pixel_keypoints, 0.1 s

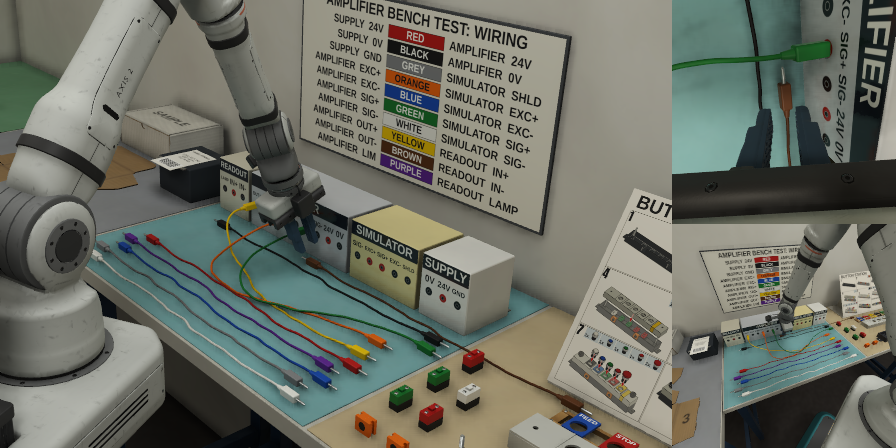R -54 29 1550, 24 77 59, 71 -56 43, 20. Base. Camera 700, 4 -92 -40

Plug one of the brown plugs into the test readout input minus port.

R451447503461536503478517503
